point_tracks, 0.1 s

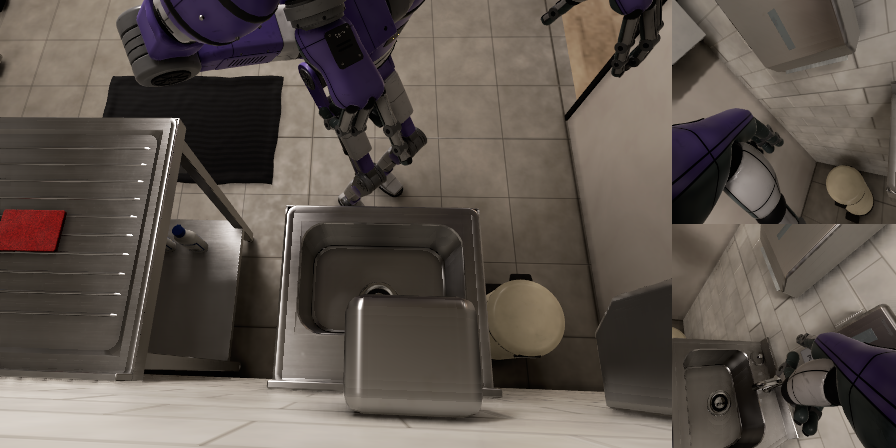R 13 -130 558, -12 46 88, 65 71 -29, 0, tips 33 83 87, 26 141 100, 5 32 93, -9 29 97. L 336 -247 576, 5 33 94, -68 -68 27, 96, tips 15 12 123, 21 -106 124, 4 -106 125, -13 -107 122. Camera 1800, -5 -33 -94
0: (360.5, 48.3, 0.452)
1: (339.9, 119.0, 0.561)
2: (349.8, 128.8, 0.555)
3: (0.033, 0.083, 0.087)
4: (0.026, 0.141, 0.100)
5: (0.005, 0.032, 0.093)
6: (-0.009, 0.029, 0.097)
10: (639.9, -41.5, 0.462)
11: (549.0, 16.4, 0.591)
12: (621.3, 64.8, 0.560)
13: (0.015, 0.012, 0.123)
14: (0.021, -0.106, 0.124)
15: (0.004, -0.106, 0.125)
16: (-0.013, -0.107, 0.122)

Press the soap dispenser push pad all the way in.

0: (365.7, 79.7, 0.474)
1: (334.2, 148.0, 0.573)
2: (343.5, 158.1, 0.567)
3: (0.029, 0.083, 0.087)
4: (0.026, 0.146, 0.094)
5: (0.006, 0.027, 0.082)
6: (-0.008, 0.023, 0.087)
10: (640.0, -41.7, 0.462)
11: (549.0, 16.2, 0.591)
12: (621.4, 64.6, 0.560)
